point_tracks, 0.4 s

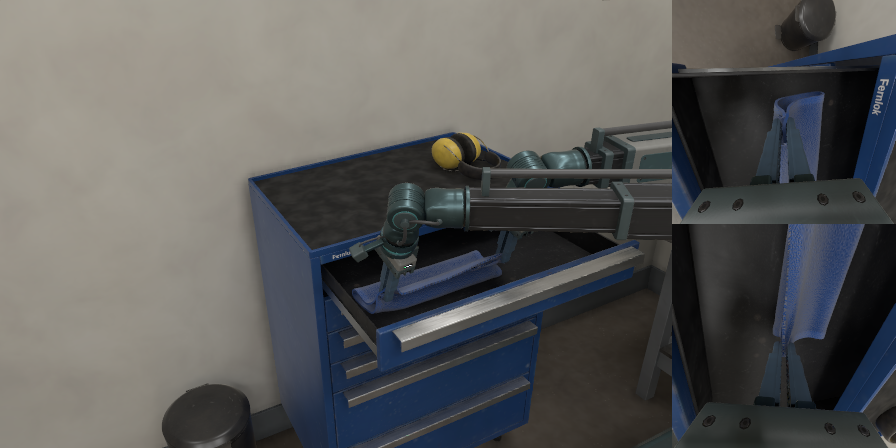R 367 67 1231, 1 69 73, -48 -63 60, 6. L 102 138 1133, -8 70 71, -47 -66 59, 7. Camera 1568, -6 -88 -47
0: (514.0, 215.7, 1.144)
1: (506.0, 257.6, 1.223)
2: (498.2, 249.8, 1.239)
10: (394.5, 252.2, 1.048)
11: (381.9, 286.8, 1.141)
12: (388.8, 296.5, 1.125)

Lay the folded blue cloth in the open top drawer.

0: (511.6, 215.1, 1.158)
1: (515.2, 268.3, 1.204)
2: (494.0, 252.1, 1.252)
10: (391.0, 251.7, 1.061)
11: (378.4, 288.8, 1.154)
12: (396.7, 308.9, 1.107)
